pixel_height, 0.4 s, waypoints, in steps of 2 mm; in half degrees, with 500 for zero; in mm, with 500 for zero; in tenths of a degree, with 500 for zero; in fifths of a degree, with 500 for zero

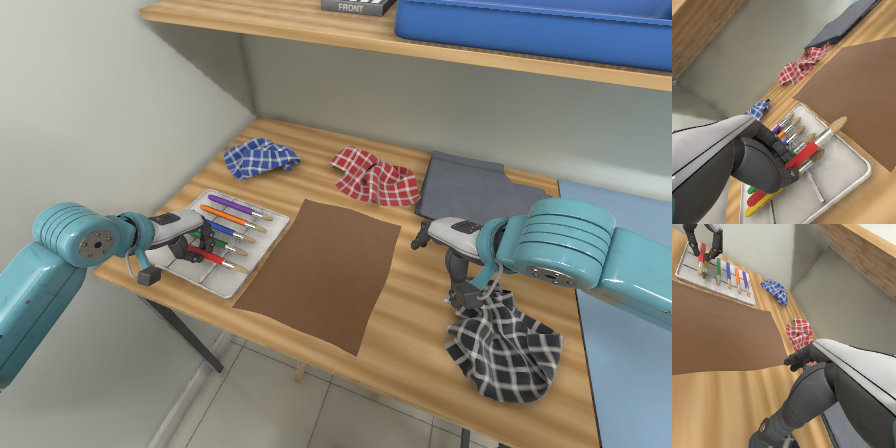R 164 421 268, 0 100 0, -33 0 94, 96, tips 15 -12 123, 21 106 124, 4 106 125. L -263 482 348, 3 100 9, -41 9 -91, 8, tips 15 -36 124, 21 -59 126, 4 -59 125. Base. Head 9 49. Camera 1323, 0 75 66, 100 0 0

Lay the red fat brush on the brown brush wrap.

R435269451t500500500i500500500m500500500 L282258420492495503492t502481494i499513495m500506497 B500500500
